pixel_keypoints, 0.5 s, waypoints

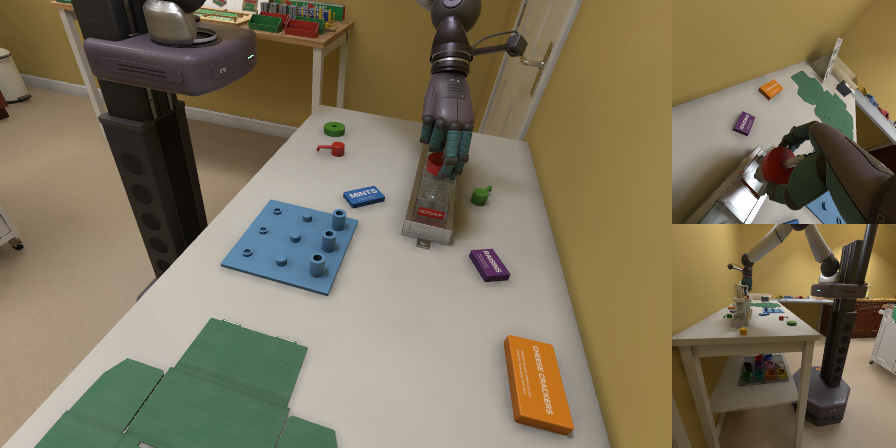R 184 -104 614, -6 77 63, -6 63 -77, 49, tips 17 15 124, 24 78 125, 7 79 125, -10 42 56, -22 42 51. Base. Camera 1289, 7 -77 -63

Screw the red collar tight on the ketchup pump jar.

R626304509617403484594414532t501529493i498484497m500484496r500500500l501500501 B500500500
